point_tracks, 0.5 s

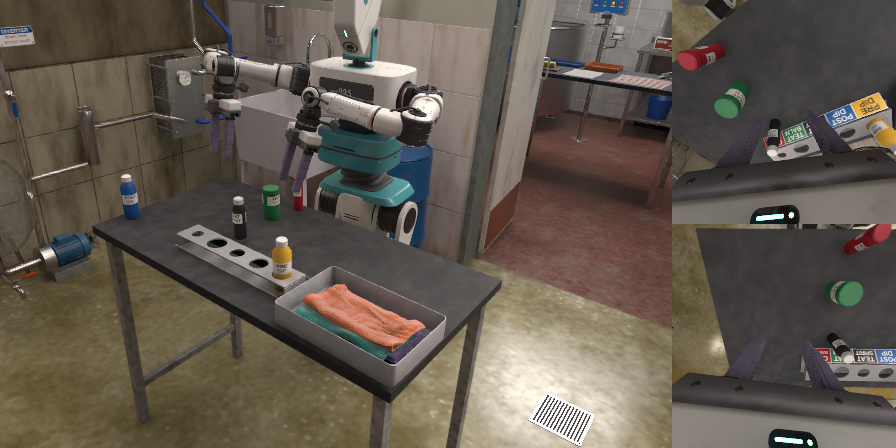R -365 -234 1716, -12 92 36, 69 34 -64, 64. L -137 -124 1605, -30 89 33, 51 44 -74, 78. Base. Camera 791, 3 -89 -45
0: (221.6, 111.5, 1.672)
1: (212.6, 146.0, 1.743)
2: (227.4, 152.7, 1.689)
10: (300.1, 143.0, 1.565)
11: (296.4, 187.7, 1.568)
12: (281.7, 174.9, 1.641)
base: (0.000, 0.000, 0.000)

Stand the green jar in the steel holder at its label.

0: (218.3, 109.6, 1.692)
1: (209.6, 143.6, 1.763)
2: (223.2, 150.4, 1.707)
10: (291.3, 145.4, 1.652)
11: (276.1, 185.0, 1.649)
12: (272.5, 172.6, 1.733)
